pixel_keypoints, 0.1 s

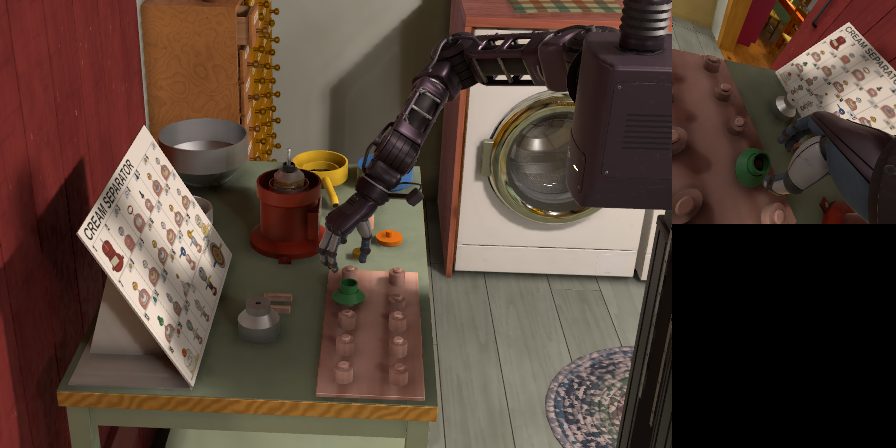R 20 63 1667, -1 89 45, -89 20 -41, 44, tips 12 11 105, 20 67 106, 5 68 105, -8 34 56, -18 33 50. Base. Camera 892, 2 -89 -45

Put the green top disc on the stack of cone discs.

R514467497529554497496566497t500500500i500500500m500499500r500500500l500500500 B500500500
